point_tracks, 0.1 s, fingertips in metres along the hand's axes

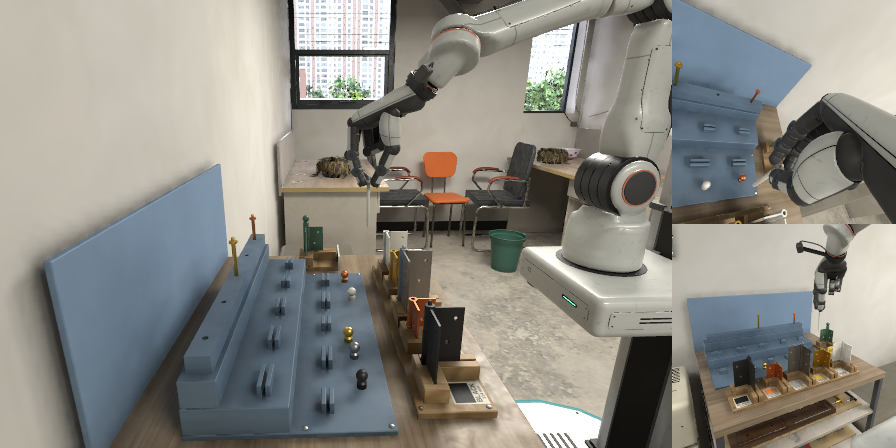R 70 -98 834, -7 95 31, -87 -21 45, 3, tips 21 52 176, 33 77 178, 9 77 177, -14 60 80, -31 59 72. Base. Camera 359, 0 -96 -29
0: (373.9, 117.6, 0.796)
1: (373.5, 177.3, 0.828)
2: (363.4, 175.6, 0.839)
3 thumb: (0.021, 0.052, 0.176)
4 index: (0.033, 0.077, 0.178)
5 middle: (0.009, 0.077, 0.177)
6 ring: (-0.014, 0.060, 0.080)
7 little: (-0.031, 0.059, 0.072)
base: (0.000, 0.000, 0.000)

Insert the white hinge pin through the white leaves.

0: (385.3, 116.7, 0.839)
1: (384.1, 173.5, 0.872)
2: (376.3, 172.0, 0.883)
3 thumb: (0.022, 0.064, 0.172)
4 index: (0.032, 0.070, 0.175)
5 middle: (0.009, 0.072, 0.175)
6 ring: (-0.015, 0.060, 0.079)
7 little: (-0.030, 0.059, 0.073)
